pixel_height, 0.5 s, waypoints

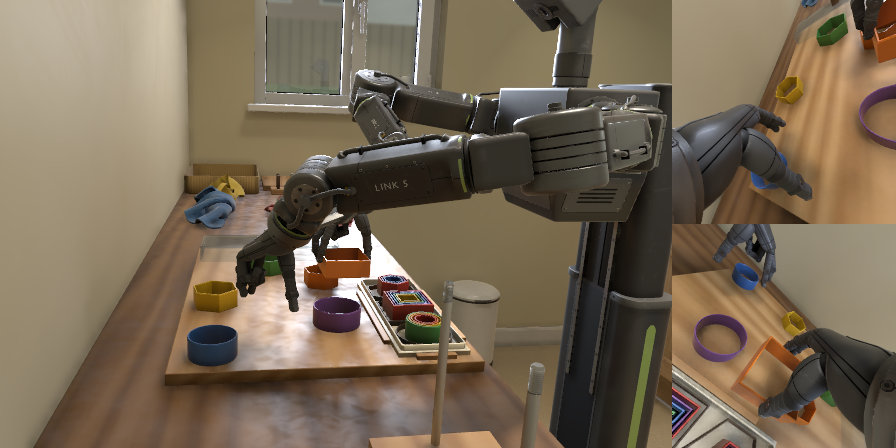R 25 282 976, -1 100 -1, -98 -1 -21, 75, tips 12 -3 104, 20 85 105, 6 84 105, -9 35 48, -18 34 43. L -86 294 786, 1 100 1, 78 0 -63, 81, tips 12 9 104, 20 -87 105, 6 -88 106, -8 -34 55, -18 -33 50. Base. Camera 388, 1 22 97, 100 -4 0

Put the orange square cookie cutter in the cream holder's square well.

R402272095501505500485t501513501i499493501m500494501r500500500l500500500 L212313081499465501499t500500501i500500500m500500500r500500500l500499500 B500500500
